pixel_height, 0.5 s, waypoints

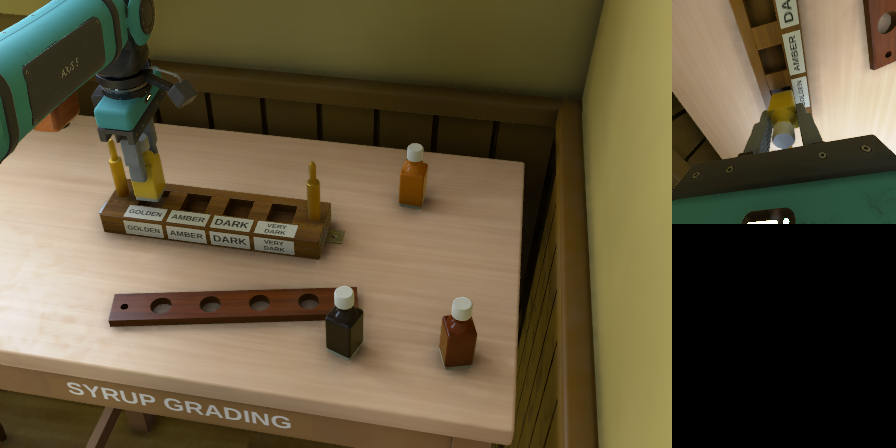R -269 664 860, 0 100 0, -19 0 -98, 33. Camera 761, -1 67 74, 100 1 0

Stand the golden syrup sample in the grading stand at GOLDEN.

R146170083500500500490
